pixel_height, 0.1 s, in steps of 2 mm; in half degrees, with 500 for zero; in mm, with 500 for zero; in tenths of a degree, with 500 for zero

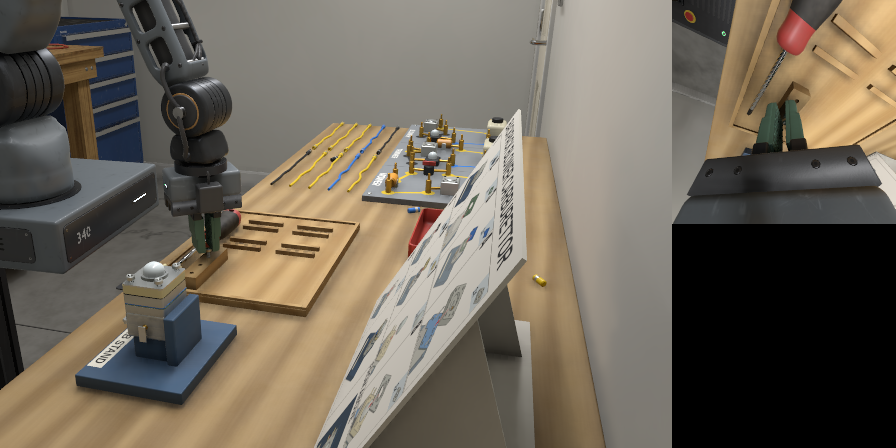R -180 351 840, 0 100 0, 90 0 43, 8. Base. Camera 1221, 0 36 93, 100 -1 0

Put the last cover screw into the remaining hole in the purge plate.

R204237437500500500498 B500500500
